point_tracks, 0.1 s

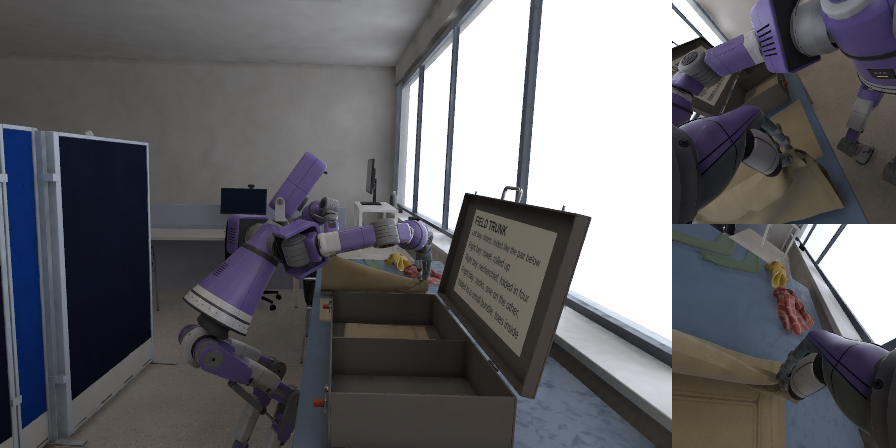R 360 235 1900, -3 99 12, 33 -10 94, 0, tips 12 48 121, 20 54 125, 3 57 126, -12 51 122. L -31 125 1887, -4 99 12, -19 -12 97, 0, tips 18 -45 122, 24 -58 125, 4 -58 125, -13 -54 122. Base. Camera 543, 3 -99 -12
0: (420.6, 250.2, 1.885)
1: (418.7, 278.3, 1.890)
2: (419.4, 277.3, 1.909)
3: (0.012, 0.048, 0.121)
4: (0.020, 0.054, 0.125)
5: (0.003, 0.057, 0.126)
6: (-0.012, 0.051, 0.122)
10: (328.6, 224.4, 1.873)
11: (327.2, 251.9, 1.897)
12: (328.0, 252.8, 1.878)
13: (0.018, -0.045, 0.122)
14: (0.024, -0.058, 0.125)
15: (0.004, -0.058, 0.125)
16: (-0.013, -0.054, 0.122)
base: (0.000, 0.000, 0.000)

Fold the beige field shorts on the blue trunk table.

0: (420.6, 250.2, 1.885)
1: (418.8, 278.3, 1.890)
2: (419.5, 277.3, 1.909)
3: (0.020, 0.074, 0.105)
4: (0.020, 0.035, 0.116)
5: (0.004, 0.045, 0.120)
10: (328.6, 224.3, 1.872)
11: (327.2, 251.9, 1.897)
12: (328.0, 252.8, 1.877)
13: (0.020, -0.073, 0.106)
14: (0.020, -0.038, 0.116)
15: (0.005, -0.048, 0.120)
base: (-0.022, -0.032, 0.001)
